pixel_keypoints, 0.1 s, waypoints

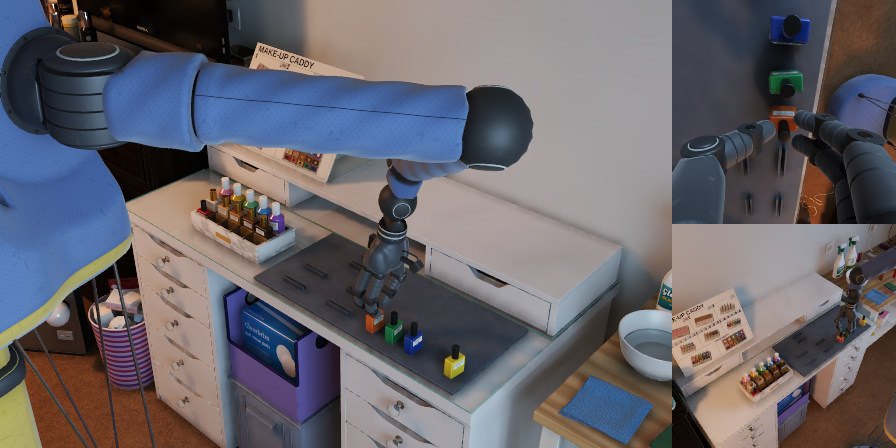R 91 169 1757, -12 82 57, -69 34 -64, 19, tips 0 -21 177, 15 20 178, -15 20 178. Base. Camera 1136, -1 -86 -51

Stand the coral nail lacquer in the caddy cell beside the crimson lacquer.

R549553501546613500536622503t500500500i500500500m500500500 B500500500
